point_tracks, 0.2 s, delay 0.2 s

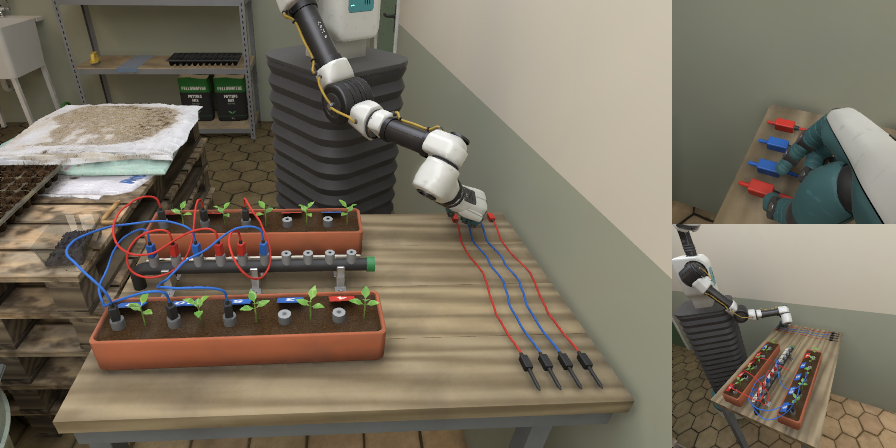R 297 -26 1083, -2 39 92, 100 0 3, 9, tips 15 30 124, 15 64 126, 6 43 74, -10 40 66, -21 39 59. Base. Camera 586, 1 -85 -53
0: (473.5, 189.4, 0.972)
1: (452.2, 212.2, 1.082)
2: (464.2, 212.2, 1.083)
3: (0.015, 0.030, 0.124)
4: (0.015, 0.064, 0.126)
5: (0.006, 0.043, 0.074)
6: (-0.010, 0.040, 0.066)
7: (-0.021, 0.039, 0.059)
base: (0.000, 0.000, 0.000)

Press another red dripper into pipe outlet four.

0: (470.1, 193.7, 0.993)
1: (449.2, 215.3, 1.104)
2: (460.8, 215.2, 1.105)
3: (0.015, 0.029, 0.124)
4: (0.015, 0.064, 0.125)
5: (0.006, 0.044, 0.074)
7: (-0.022, 0.039, 0.059)
